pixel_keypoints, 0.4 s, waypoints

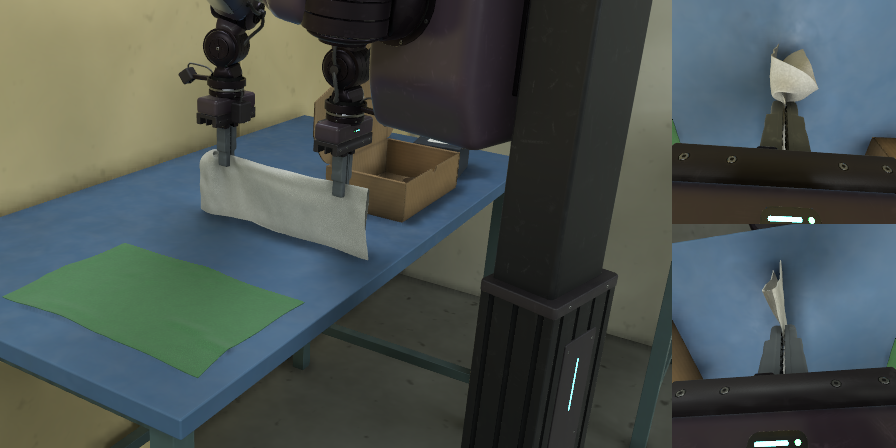R 8 -60 1360, -6 93 37, -54 28 -79, 2. L -203 -121 1486, -5 93 37, 55 -28 79, 3. Base. Camera 560, 5 -93 -37

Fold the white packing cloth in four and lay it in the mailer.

R496375488495475487489480490 L379334489383426491374431488 B500500500
